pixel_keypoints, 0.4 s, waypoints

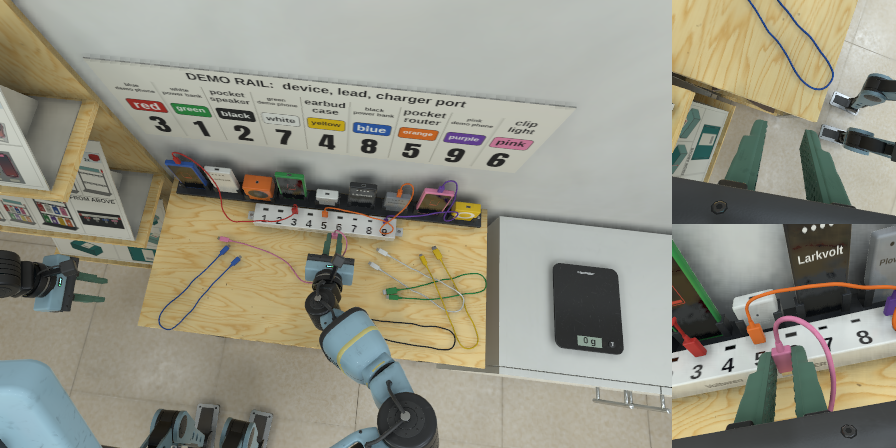R -5 38 1082, 10 -71 69, 99 11 -3, 15. L -531 148 967, 41 27 87, 1 95 -30, 30. Base. Camera 1123, 0 -30 -95

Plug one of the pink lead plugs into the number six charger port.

R492577499493519499501521500 L211585499262614499265580499
